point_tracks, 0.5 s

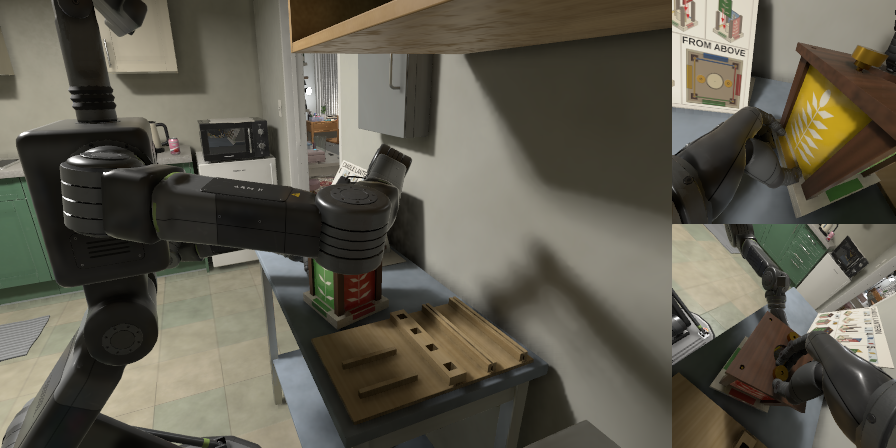R 42 43 887, 3 94 34, -55 -26 79, 18, tips 15 30 124, 24 62 124, 6 63 125, -9 41 58, -21 41 52. L -18 155 1033, 45 81 -37, -82 22 -52, 38, tips 17 -10 124, 16 -83 126, 6 -44 73, -10 -40 65, -21 -39 58. Base. Camera 540, -2 -94 -35
0: (352.1, 192.2, 0.847)
1: (357.7, 243.8, 0.872)
2: (348.3, 238.9, 0.902)
3: (0.015, 0.030, 0.124)
4: (0.024, 0.062, 0.124)
5: (0.006, 0.063, 0.125)
6: (-0.009, 0.041, 0.058)
7: (-0.021, 0.041, 0.052)
10: (309.7, 243.0, 1.077)
11: (319.4, 282.3, 1.017)
12: (337.0, 276.1, 1.048)
13: (0.017, -0.010, 0.124)
14: (0.016, -0.083, 0.126)
15: (0.006, -0.044, 0.073)
16: (-0.010, -0.040, 0.065)
17: (-0.021, -0.039, 0.058)
base: (0.000, 0.000, 0.000)

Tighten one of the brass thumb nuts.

0: (352.6, 192.3, 0.846)
1: (351.6, 243.2, 0.877)
2: (354.2, 239.4, 0.898)
3: (0.017, 0.037, 0.122)
4: (0.023, 0.060, 0.124)
5: (0.006, 0.058, 0.123)
6: (-0.010, 0.043, 0.056)
7: (-0.021, 0.041, 0.051)
10: (309.7, 244.3, 1.077)
11: (318.9, 283.9, 1.017)
12: (337.0, 277.5, 1.049)
13: (0.015, -0.009, 0.124)
14: (0.015, -0.084, 0.126)
15: (0.006, -0.044, 0.072)
17: (-0.021, -0.040, 0.058)
